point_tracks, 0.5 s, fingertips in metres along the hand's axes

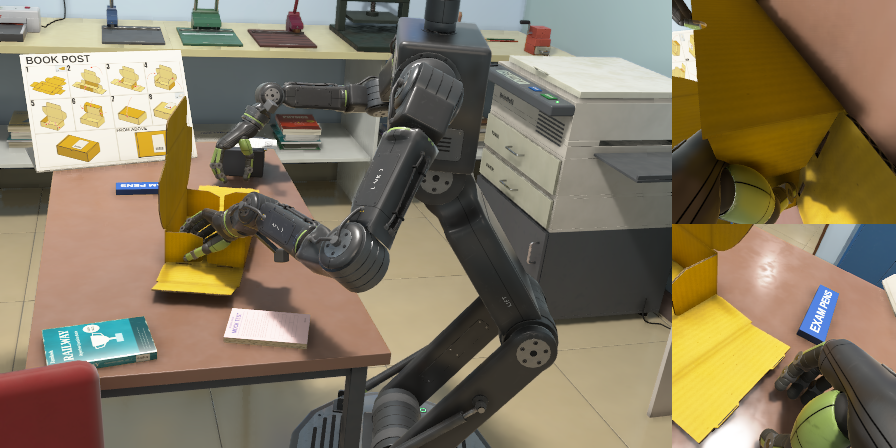R -252 -118 2008, 5 99 15, -96 9 -27, 39, tips 15 20 124, 21 74 126, 4 74 125, -13 75 122, -28 76 110. L -297 65 1635, -80 58 15, 7 35 -93, 0, tips 14 -43 122, 17 -56 124, 5 -54 124, -13 -52 121, -28 -54 109. Base. Camera 762, 8 -91 -40
0: (230.3, 127.4, 1.990)
1: (245.6, 174.9, 2.016)
2: (222.1, 176.7, 2.001)
3 thumb: (0.015, 0.020, 0.124)
4 index: (0.021, 0.074, 0.126)
5 middle: (0.004, 0.074, 0.125)
6 ring: (-0.013, 0.075, 0.122)
7 little: (-0.028, 0.076, 0.110)
10: (235.2, 221.0, 1.617)
11: (188.3, 257.0, 1.626)
12: (189.3, 253.1, 1.644)
13 thumb: (0.014, -0.043, 0.122)
14 index: (0.017, -0.056, 0.124)
15 middle: (0.005, -0.054, 0.124)
16 ring: (-0.013, -0.052, 0.121)
17 little: (-0.028, -0.054, 0.109)
base: (0.000, 0.000, 0.000)

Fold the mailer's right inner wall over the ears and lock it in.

0: (229.9, 133.2, 1.961)
1: (244.3, 181.8, 1.985)
2: (219.7, 183.0, 1.969)
3 thumb: (0.015, 0.019, 0.124)
4 index: (0.021, 0.075, 0.126)
5 middle: (0.004, 0.075, 0.125)
6 ring: (-0.013, 0.076, 0.122)
7 little: (-0.028, 0.078, 0.110)
10: (236.0, 230.9, 1.621)
11: (187.3, 264.6, 1.627)
12: (188.2, 260.8, 1.646)
13 thumb: (0.020, -0.073, 0.106)
14 index: (0.020, -0.038, 0.116)
15 middle: (0.004, -0.048, 0.120)
16 ring: (-0.012, -0.048, 0.120)
